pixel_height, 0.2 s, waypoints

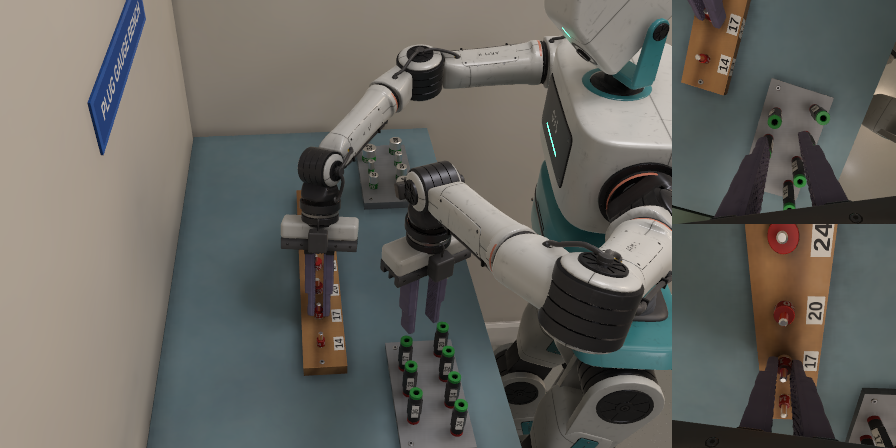R -34 949 894, -2 94 -34, 100 0 -8, 15. L 128 848 776, 0 100 0, 87 0 49, 35. Base. Camera 991, 0 65 76, 100 0 0

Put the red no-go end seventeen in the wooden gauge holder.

R318308039500500500493 L419317143
